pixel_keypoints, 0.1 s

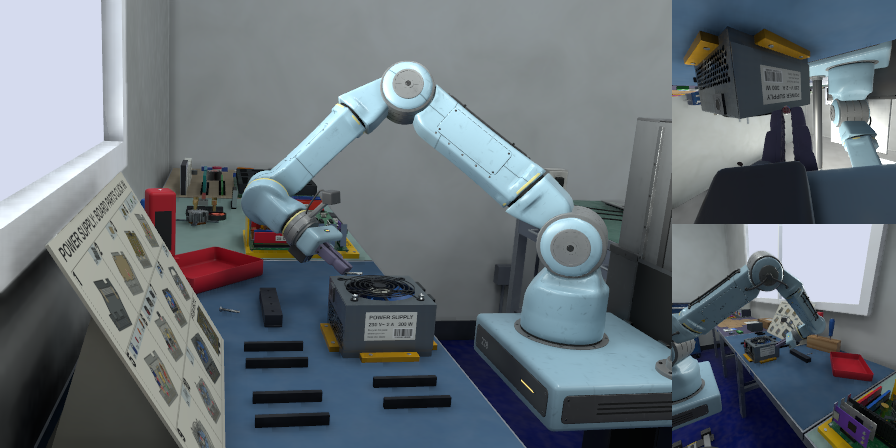R 10 75 1164, 71 64 -29, 42 -4 91, 8. Base. Camera 411, 6 -98 -21

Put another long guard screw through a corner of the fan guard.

R465479497507547497511548493 B500500500
